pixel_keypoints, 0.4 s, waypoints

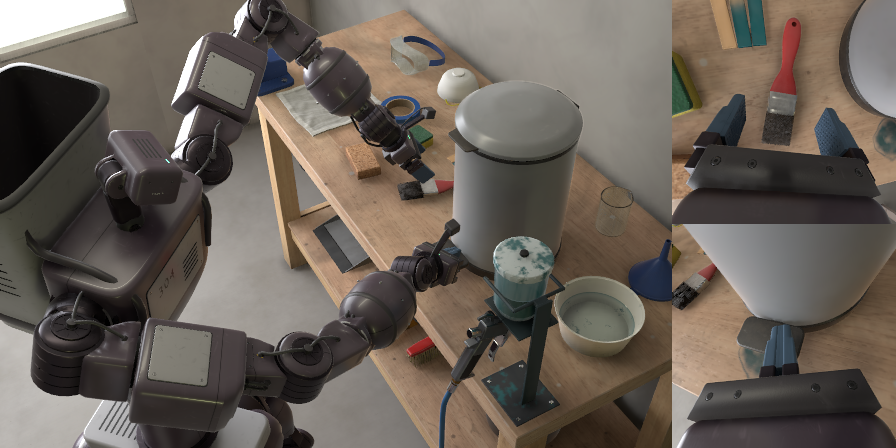R 255 71 1694, 60 -16 78, 76 41 -50, 0. L 207 -147 1893, 65 48 59, 15 68 -72, 86. Camera 1313, -8 -72 -69

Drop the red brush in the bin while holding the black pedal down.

R587564500 L565390518599450518589409517
